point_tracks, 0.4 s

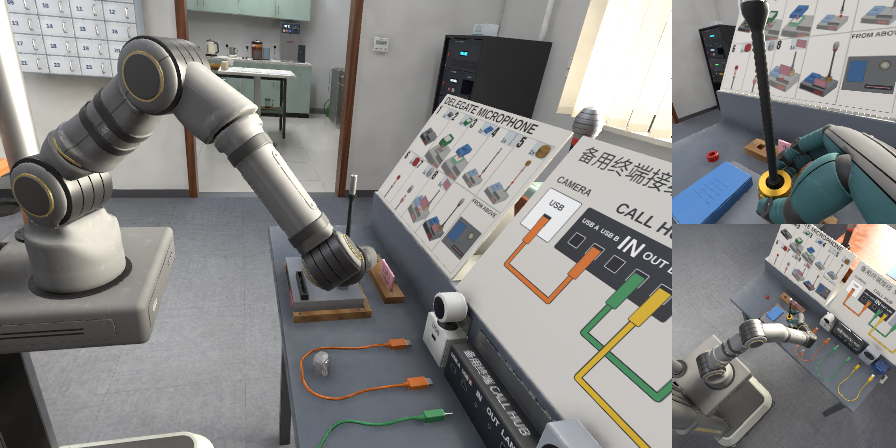R 18 76 742, -36 29 88, 90 -14 42, 25, tips 13 20 104, 20 57 105, 5 58 105. Base. Camera 1266, 8 -90 -42
0: (373.6, 248.7, 0.636)
1: (333.6, 266.2, 0.733)
2: (355.3, 261.7, 0.752)
3: (0.013, 0.020, 0.104)
4: (0.020, 0.057, 0.105)
5: (0.005, 0.058, 0.105)
base: (0.000, 0.000, 0.000)

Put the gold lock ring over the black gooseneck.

0: (390.1, 245.8, 0.658)
1: (339.4, 268.7, 0.734)
2: (349.7, 262.8, 0.754)
3: (0.014, 0.032, 0.102)
4: (0.019, 0.050, 0.103)
5: (0.006, 0.052, 0.103)
